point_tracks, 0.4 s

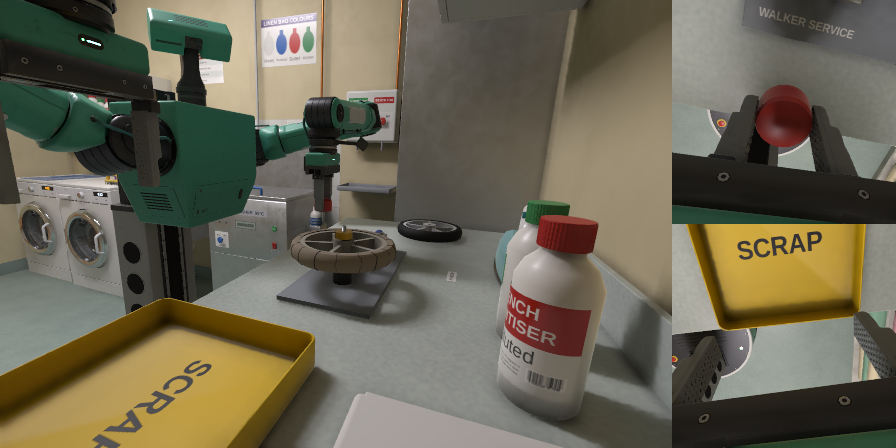R -214 -39 279, -3 97 23, -31 21 -93, 110. L -31 -49 781, -2 97 23, -32 21 -92, 42. Base. Camera 248, 2 -97 -22
0: (65.5, 24.6, 0.252)
1: (151.3, 173.6, 0.340)
2: (-9.4, 186.0, 0.219)
10: (322.7, 152.2, 0.754)
11: (317.5, 204.8, 0.752)
12: (326.6, 200.9, 0.810)
base: (0.000, 0.000, 0.000)

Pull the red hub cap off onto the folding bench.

0: (66.3, 24.7, 0.252)
1: (151.8, 173.7, 0.340)
2: (-8.7, 186.2, 0.219)
10: (322.7, 182.3, 0.769)
11: (318.4, 233.4, 0.772)
12: (325.9, 228.5, 0.820)
